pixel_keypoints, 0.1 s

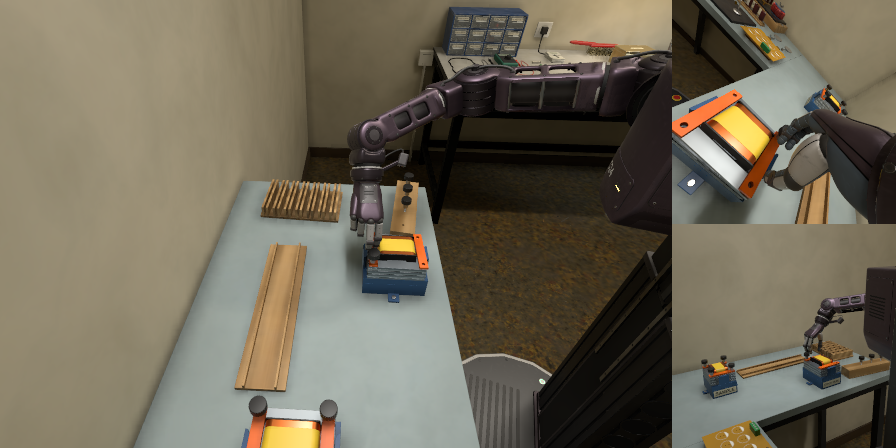R 73 26 793, -1 75 66, 2 66 -75, 37, tips 12 13 105, 19 62 105, 4 64 105, -9 34 55, -18 33 50. Base. Camera 662, 1 -75 -66

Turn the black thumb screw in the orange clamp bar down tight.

R549454490542507494545539488t500500500i501502501m501503501r500500500l501500499 B500500500
